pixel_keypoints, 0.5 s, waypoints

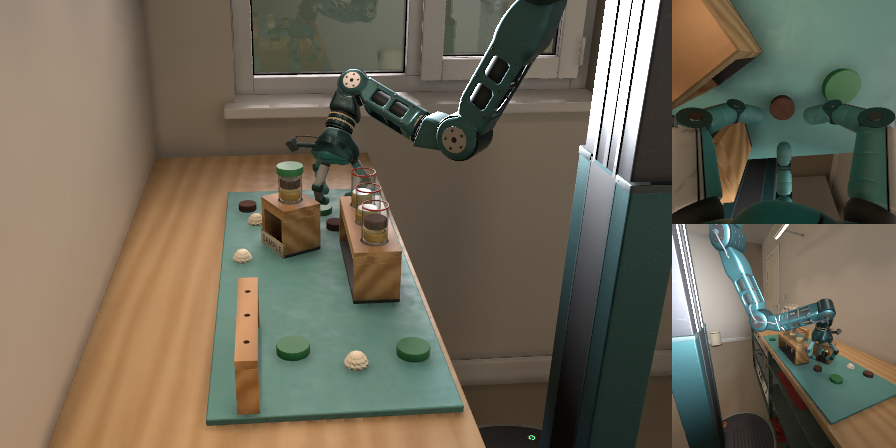R -7 -53 1671, -6 91 41, 49 -33 81, 49, tips 0 -32 137, 28 16 137, -28 16 137. Base. Camera 703, 0 -92 -40

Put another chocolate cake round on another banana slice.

R499410509491497507507480509t500501500i499500500m501499500 B500500500
